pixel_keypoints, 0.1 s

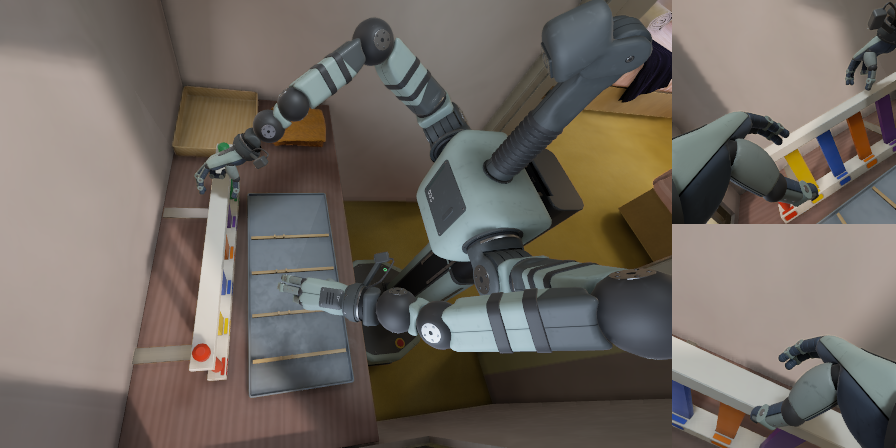R -282 -78 750, -23 83 51, -97 -15 -20, 60, tips 13 3 104, 20 76 105, 5 76 105, -9 34 55. L -66 118 619, -48 4 88, 87 17 47, 62, tips 13 -2 104, 20 -76 105, 5 -77 105, -8 -34 55. Base. Camera 1727, 19 -50 -84

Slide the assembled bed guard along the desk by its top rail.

R384396506401470504362465492t499500500i500500500m500500500r500500499 L494601500485589502444585498t500500500i500500500m500500500r500500500 B500500500
